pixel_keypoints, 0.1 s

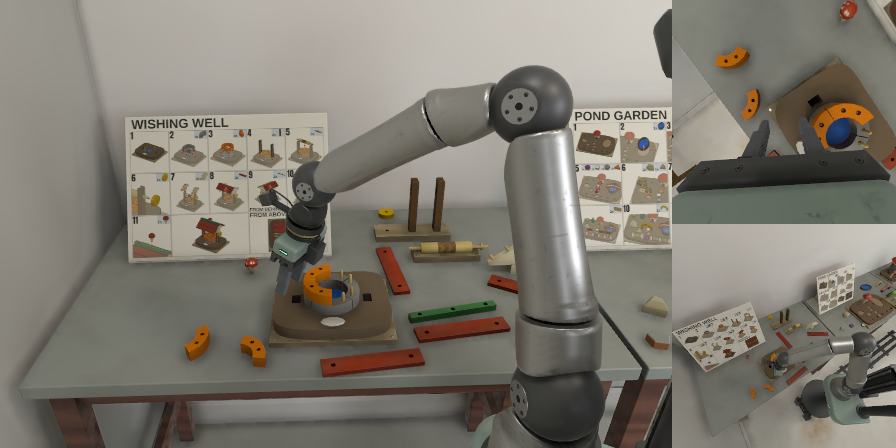R -89 109 1005, -24 79 56, 48 -41 78, 42. Camera 1611, -1 -88 -48

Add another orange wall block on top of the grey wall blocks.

R436530496422619492442595491
